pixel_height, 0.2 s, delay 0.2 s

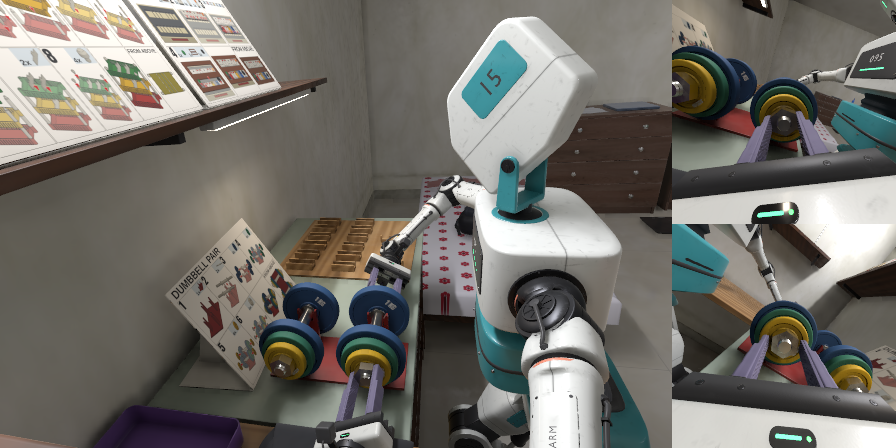R 62 597 865, -23 0 -97, -87 -46 21, 57. L 1 594 594, 22 0 98, 87 -46 -19, 45. Base. Camera 695, -4 40 92, 99 10 0

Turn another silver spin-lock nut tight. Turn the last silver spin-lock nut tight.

R381297098500500500478 L365376101500500500491 B500500500
